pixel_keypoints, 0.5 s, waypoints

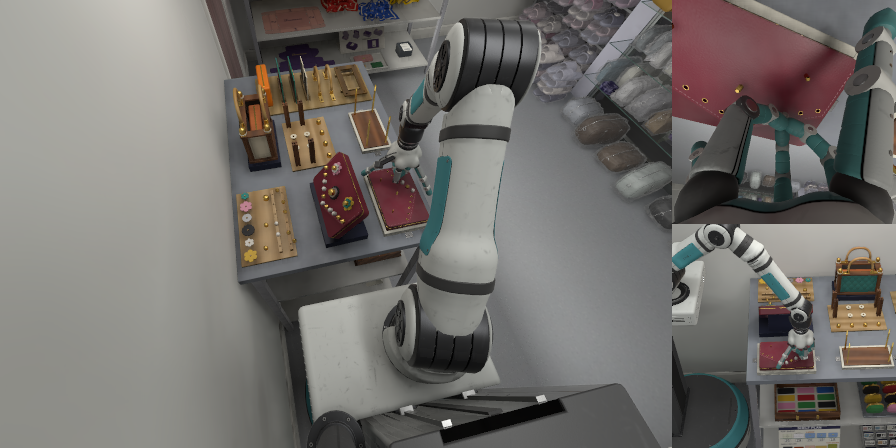R 205 -157 978, 0 50 87, 36 -81 46, 0, tips 0 -6 132, 107 -35 134, 6 4 134, -6 4 134, -109 -36 132. Base. Head -12 60. Camera 825, 0 -50 -87

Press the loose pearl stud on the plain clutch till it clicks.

R567396516559438512560428517t500504497i499500500m495496497r504497497l507502505 B500500500
